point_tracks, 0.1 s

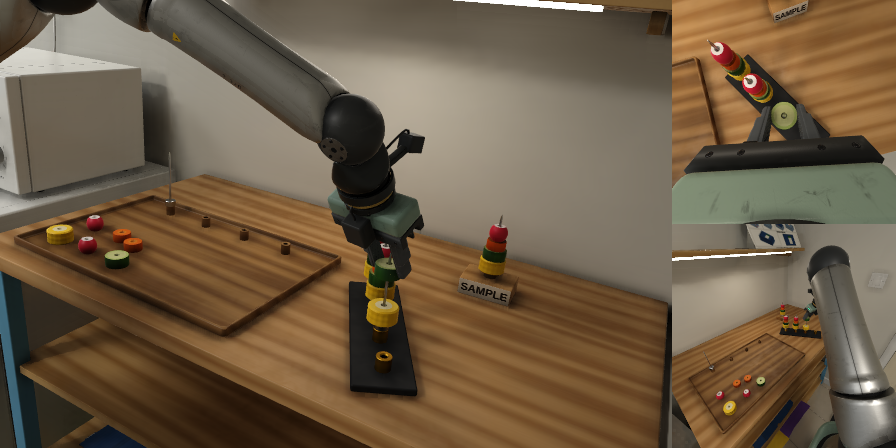R 73 52 777, 26 70 67, 74 30 -60, 35. Base. Camera 454, 8 -93 -36
0: (369.3, 197.0, 0.697)
1: (372.9, 254.6, 0.793)
2: (405.3, 268.3, 0.760)
base: (0.000, 0.000, 0.000)

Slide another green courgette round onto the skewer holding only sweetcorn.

0: (367.5, 213.2, 0.704)
1: (381.1, 272.6, 0.790)
2: (392.9, 277.8, 0.778)
